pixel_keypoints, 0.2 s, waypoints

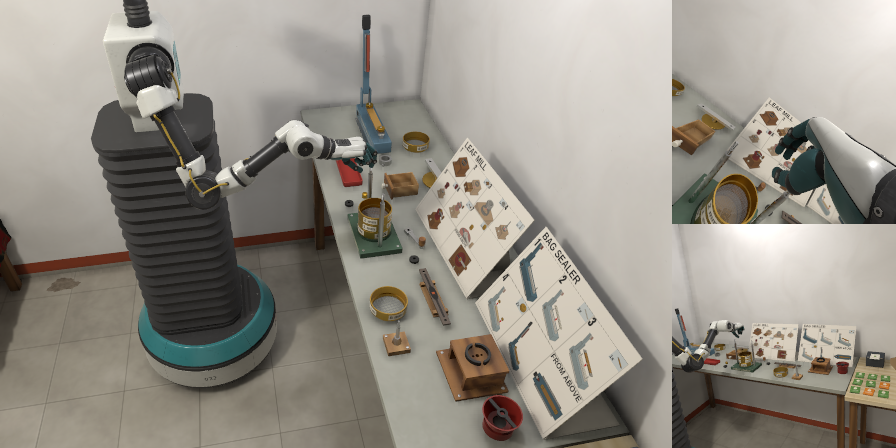R 83 -170 1654, 47 58 67, 84 -54 -12, 18, tips 15 30 124, 24 63 125, 6 63 125, -10 40 66, -21 39 60. Base. Camera 1215, 0 -76 -65

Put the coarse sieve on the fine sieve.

R507369499522415499530407499t500500501i500501500m500500500r500500500l500500500 B508500514
